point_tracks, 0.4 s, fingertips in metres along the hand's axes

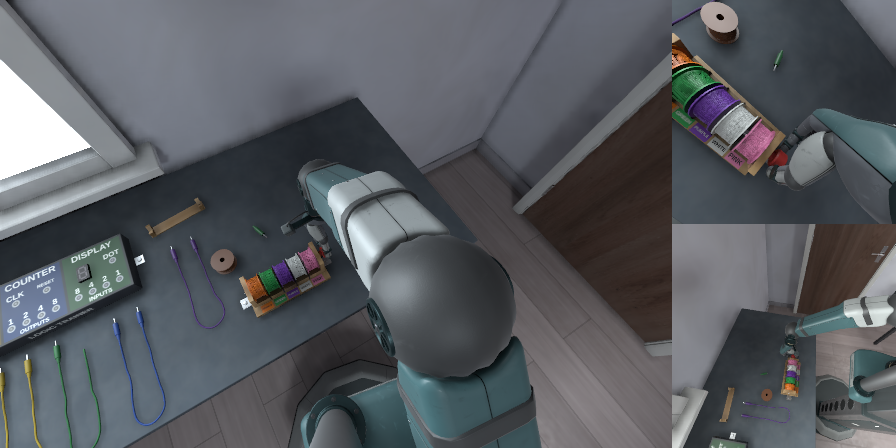R -27 60 734, 29 82 49, -40 -37 84, 11, tips 16 28 124, 15 63 124, 6 44 67. Base. Head 72 63. Camera 735, 0 -45 -89
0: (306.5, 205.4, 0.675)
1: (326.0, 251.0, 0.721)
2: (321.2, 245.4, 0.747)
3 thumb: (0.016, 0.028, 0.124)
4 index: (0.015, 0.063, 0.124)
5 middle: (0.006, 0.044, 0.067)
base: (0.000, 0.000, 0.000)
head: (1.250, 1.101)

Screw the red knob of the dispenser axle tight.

0: (302.9, 202.0, 0.735)
1: (324.2, 248.1, 0.727)
2: (322.4, 248.2, 0.746)
3 thumb: (0.018, 0.052, 0.116)
4 index: (0.019, 0.042, 0.116)
5 middle: (0.006, 0.044, 0.064)
head: (1.249, 1.101)
